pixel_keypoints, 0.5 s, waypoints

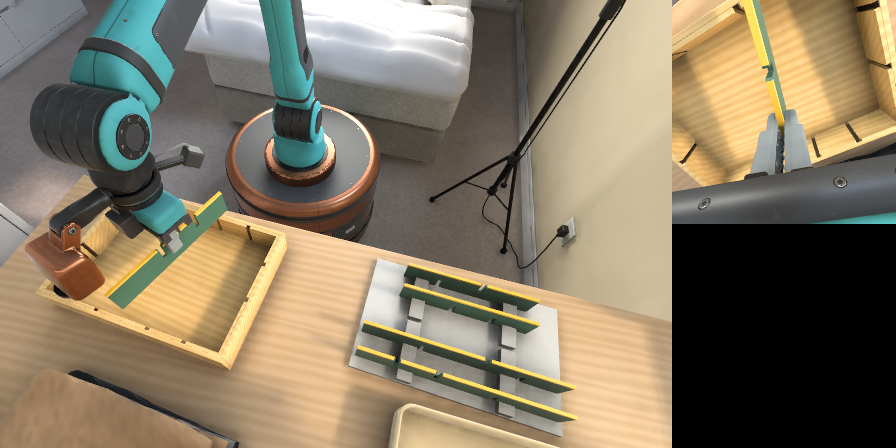R -262 29 549, -3 58 82, 84 45 -29, 4. Camera 616, 3 -55 -84

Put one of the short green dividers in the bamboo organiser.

R250450564284518549293522556
